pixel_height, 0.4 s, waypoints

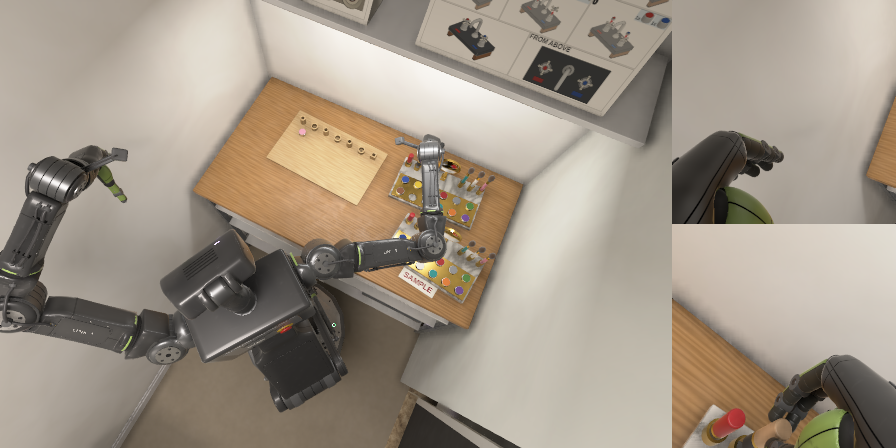R 314 1187 671, 0 100 0, 41 0 91, 10, tips 15 35 124, 23 60 125, 6 60 125, -10 42 56, -22 42 51. L -523 769 377, 0 100 0, 47 0 -88, 96, tips 15 12 123, 21 -106 124, 4 -106 125, -13 -107 122, -28 -104 102. Base. Camera 1304, 0 95 32, 100 0 0

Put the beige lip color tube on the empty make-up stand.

R421155113500500500490t501517494i499491497m501491496r500500501l500500500 L114177535 B500500500
